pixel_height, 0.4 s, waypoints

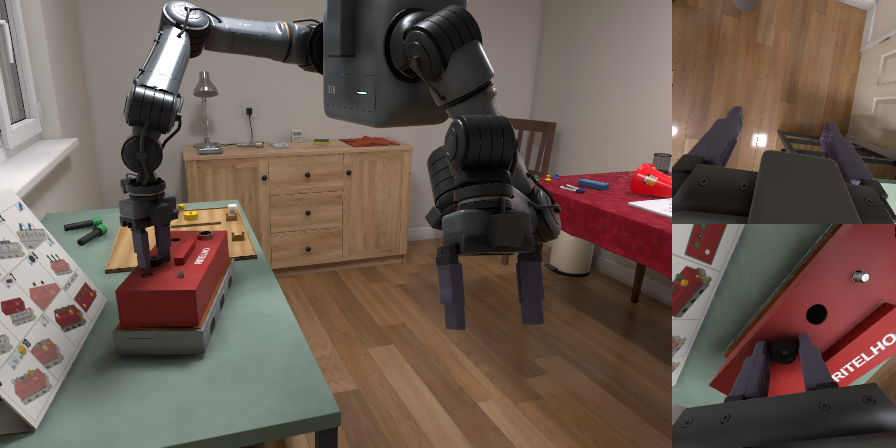R -354 370 929, 0 100 0, 58 0 82, 35. L 187 284 533, 5 90 -44, -95 -9 -29, 94. Base. Camera 511, 0 31 95, 100 -1 0

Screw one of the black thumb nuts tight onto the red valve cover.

R153257141500405500500 L493316227 B500500500
